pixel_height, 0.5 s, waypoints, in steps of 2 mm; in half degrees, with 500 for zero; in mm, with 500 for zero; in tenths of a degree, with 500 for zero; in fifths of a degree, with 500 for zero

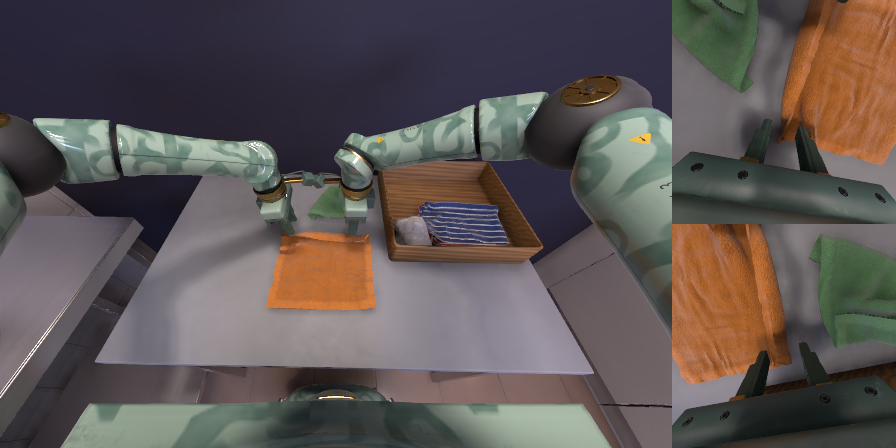R 44 469 368, 0 100 3, 0 -3 100, 42. L -121 475 370, 17 99 3, 0 3 -100, 34. Base. Head 0 52. Camera 1338, 0 79 61, 100 0 0

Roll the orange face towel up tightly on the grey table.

R351222434500500500500 L282229419500499512496 B500500500 E501500
